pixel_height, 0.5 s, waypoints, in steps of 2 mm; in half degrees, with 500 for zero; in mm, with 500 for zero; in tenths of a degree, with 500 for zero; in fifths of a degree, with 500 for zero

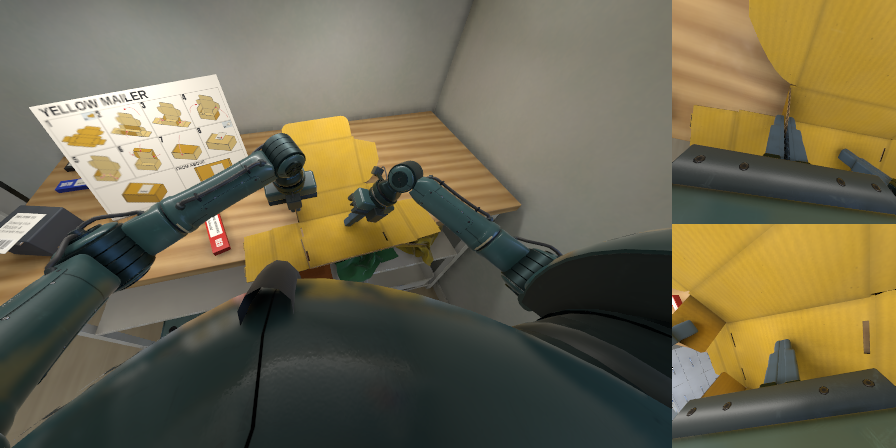R 37 506 383, -56 83 3, 81 53 27, 0. L -109 453 392, -7 96 26, 96 0 27, 3. Base. Head -13 54. Camera 1303, 0 80 59, 100 0 0

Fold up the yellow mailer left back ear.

R348224390499501498501 L299224410520502505497 B500500500
